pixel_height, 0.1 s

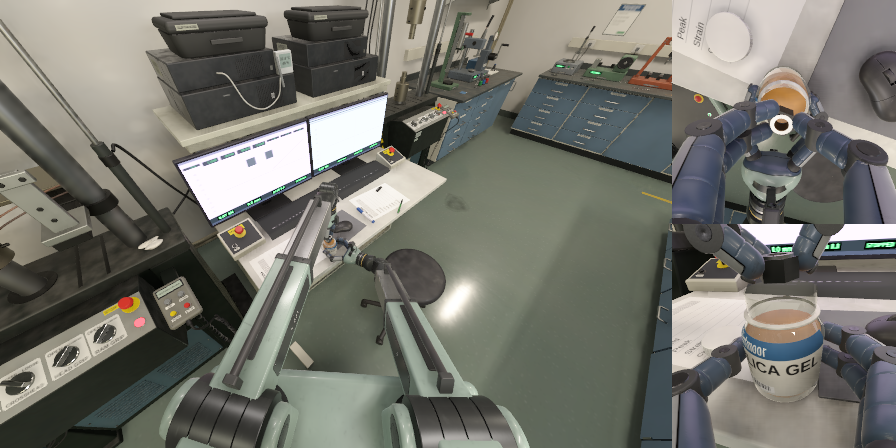R -24 817 636, -83 15 54, 55 0 84, 57, tips 0 -37 146, 12 37 146, -12 37 146. L -29 745 641, -1 100 0, 46 0 89, 13, tips 0 16 144, 12 -12 145, -12 -17 146. Camera 857, 0 72 69, 100 0 0

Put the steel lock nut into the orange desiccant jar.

R330246040500500500485t500526494i500479495m500479495 L328236105500500499487t500491496i500505498m500510496
